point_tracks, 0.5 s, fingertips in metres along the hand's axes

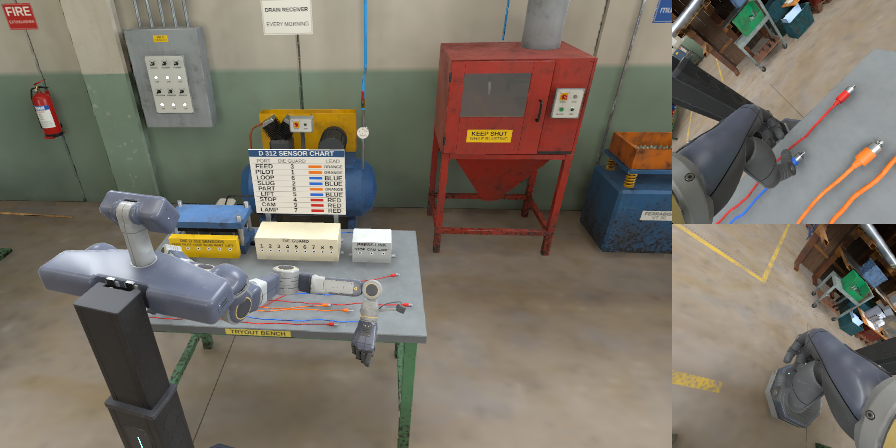R 112 453 1499, 6 86 50, -29 50 -82, 9, tips 18 30 106, 18 64 108, 6 43 74, -10 40 66, -21 39 59. L -705 347 1810, 0 86 52, 33 -49 81, 9, tips 17 -30 107, 18 -64 107, 6 -44 74, -10 -40 66, -21 -39 59. Base. Camera 1232, -3 -86 -51
0: (368.2, 332.7, 1.438)
1: (369.8, 356.3, 1.511)
2: (367.8, 362.7, 1.487)
3 thumb: (0.018, 0.030, 0.106)
4 index: (0.018, 0.064, 0.108)
5 middle: (0.006, 0.043, 0.074)
6 ring: (-0.010, 0.040, 0.066)
7 little: (-0.021, 0.039, 0.059)
10: (152.9, 286.0, 1.748)
11: (161.5, 307.2, 1.821)
12: (157.0, 311.8, 1.798)
13 thumb: (0.017, -0.030, 0.107)
14 index: (0.018, -0.064, 0.107)
15 middle: (0.006, -0.044, 0.074)
16 ring: (-0.010, -0.040, 0.066)
17 little: (-0.021, -0.039, 0.059)
base: (0.000, 0.000, 0.000)

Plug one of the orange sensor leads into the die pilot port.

0: (367.9, 332.7, 1.438)
1: (369.7, 356.3, 1.510)
2: (367.7, 362.6, 1.487)
3 thumb: (0.017, 0.030, 0.106)
4 index: (0.017, 0.064, 0.107)
10: (152.8, 286.0, 1.748)
11: (161.4, 307.2, 1.821)
12: (156.8, 311.8, 1.798)
13 thumb: (0.018, -0.030, 0.107)
17 little: (-0.021, -0.039, 0.060)
base: (0.123, 0.031, 0.097)
